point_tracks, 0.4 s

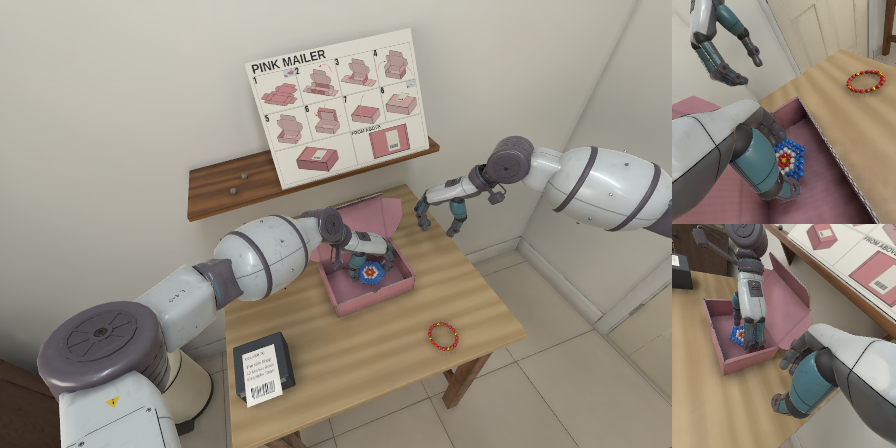R 279 10 826, 7 76 65, -85 -29 44, 46, tips 21 25 153, 30 91 154, 6 91 154. L 101 135 871, 11 70 70, -93 33 -19, 76, tips 21 -10 153, 30 -106 155, 6 -106 154. Base. Camera 1551, -11 -69 -71
0: (444.1, 190.2, 0.748)
1: (449.4, 230.2, 0.811)
2: (425.3, 223.1, 0.840)
3: (0.021, 0.025, 0.153)
4: (0.030, 0.091, 0.154)
5: (0.006, 0.091, 0.154)
10: (368.9, 242.4, 0.787)
11: (354.8, 275.7, 0.862)
12: (384.8, 263.8, 0.880)
13: (0.021, -0.010, 0.153)
14: (0.030, -0.106, 0.155)
15: (0.006, -0.106, 0.154)
base: (0.000, 0.000, 0.000)

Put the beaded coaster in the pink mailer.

0: (444.3, 190.2, 0.748)
1: (449.6, 230.2, 0.811)
2: (425.4, 223.1, 0.840)
4: (0.030, 0.092, 0.154)
10: (369.0, 248.2, 0.802)
11: (357.5, 279.3, 0.879)
12: (382.4, 269.3, 0.895)
13: (0.022, -0.022, 0.153)
14: (0.030, -0.098, 0.154)
15: (0.006, -0.102, 0.154)
